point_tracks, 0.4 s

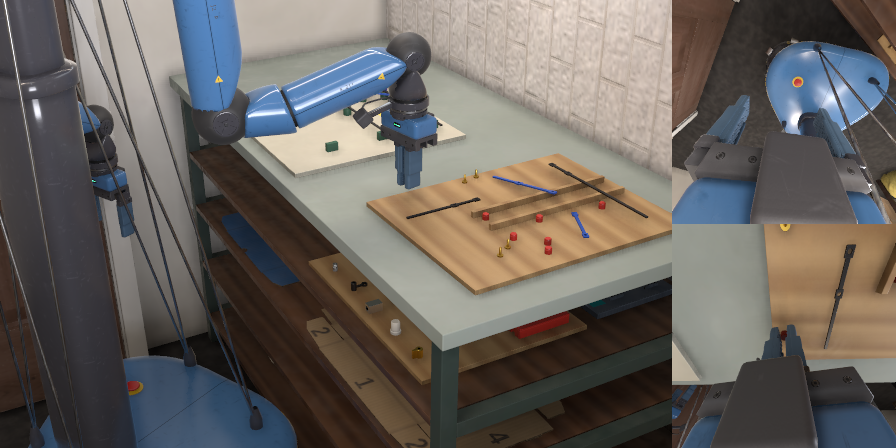R 127 -79 1623, 4 89 46, 59 35 -73, 10. L -472 -2 1942, 4 89 46, 79 26 -56, 94. Base. Camera 1508, -4 -89 -46
0: (407.6, 113.5, 1.567)
1: (402.1, 175.1, 1.634)
2: (413.3, 180.6, 1.612)
10: (101.3, 170.0, 1.887)
11: (127.9, 229.4, 1.910)
12: (92.6, 215.2, 1.974)
base: (0.000, 0.000, 0.000)

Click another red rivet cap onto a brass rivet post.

0: (395.1, 91.5, 1.601)
1: (391.9, 153.6, 1.664)
2: (399.1, 157.1, 1.649)
10: (101.3, 170.0, 1.886)
11: (127.9, 229.4, 1.910)
12: (92.6, 215.2, 1.974)
